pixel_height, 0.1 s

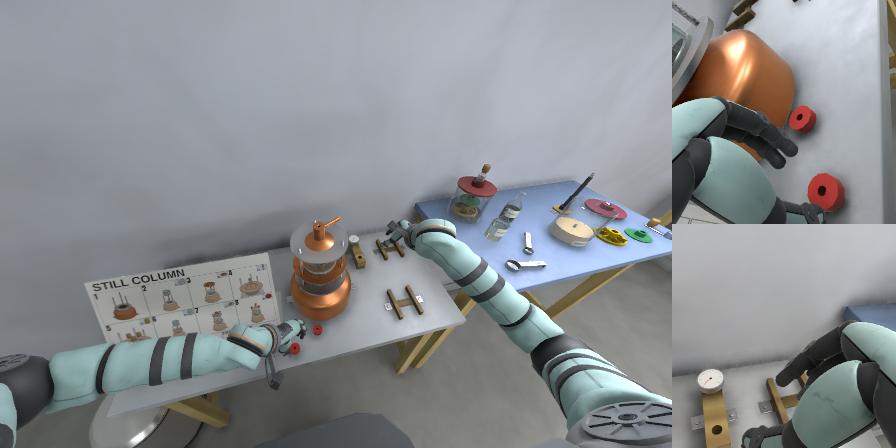R 158 469 460, -51 82 26, 45 0 89, 25, tips 13 13 105, 13 65 105, 5 36 62. L -100 642 232, 0 100 0, -57 0 -82, 39, tips 13 -14 104, 20 -65 105, 5 -65 105. Base. Head -14 37. Camera 693, 1 67 74, 100 -2 0

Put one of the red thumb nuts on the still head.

R385237224500500500501t500500500i500500500m500501500 L294345027500500500499t500500500i500500500m500501500 B500500500 E500500
